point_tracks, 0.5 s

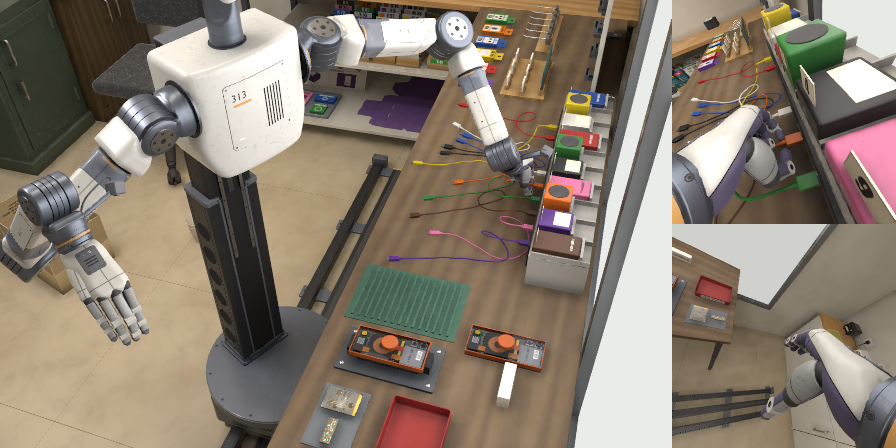R -359 146 1175, 6 75 66, 67 46 -58, 96, tips 15 -12 123, 21 106 124, 4 106 125, -13 107 122, -28 104 102. L 528 -95 1887, 39 75 53, -28 65 -71, 6, tips 17 -32 106, 18 -61 108, 7 -44 70, -10 -41 62, -21 -40 56. Base. Camera 1237, -6 -75 -66
0: (101.5, 259.2, 1.096)
1: (105.4, 292.1, 1.209)
2: (139.3, 328.8, 1.141)
3: (0.015, -0.012, 0.123)
4: (0.021, 0.106, 0.124)
5: (0.004, 0.106, 0.125)
6: (-0.013, 0.107, 0.122)
7: (-0.028, 0.104, 0.102)
10: (519.1, 152.4, 1.823)
11: (529.8, 191.0, 1.878)
12: (530.6, 185.1, 1.896)
13: (0.017, -0.032, 0.106)
14: (0.018, -0.061, 0.108)
15: (0.007, -0.044, 0.070)
16: (-0.010, -0.041, 0.062)
17: (-0.021, -0.040, 0.056)
base: (0.000, 0.000, 0.000)

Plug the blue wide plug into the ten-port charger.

0: (100.8, 259.1, 1.096)
1: (104.8, 292.0, 1.209)
2: (138.7, 328.7, 1.141)
10: (516.7, 146.2, 1.815)
11: (526.7, 186.3, 1.867)
12: (528.2, 179.0, 1.890)
13: (0.017, -0.027, 0.106)
14: (0.018, -0.066, 0.108)
15: (0.007, -0.044, 0.074)
16: (-0.010, -0.041, 0.066)
17: (-0.021, -0.040, 0.059)
base: (0.000, 0.000, 0.001)
